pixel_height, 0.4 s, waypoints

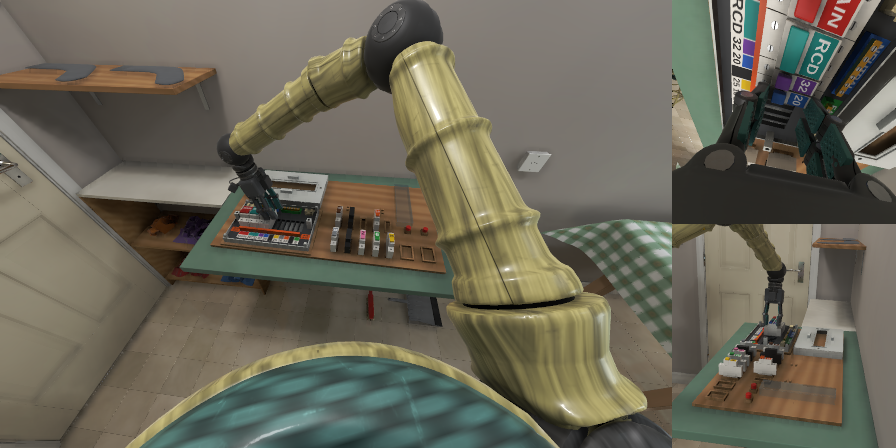R -223 528 578, 27 96 -3, 14 -1 99, 44. Base. Head -12 46. Camera 628, 0 72 69, 100 0 0

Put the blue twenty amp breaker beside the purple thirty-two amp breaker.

R271209100500500499515 B500500500
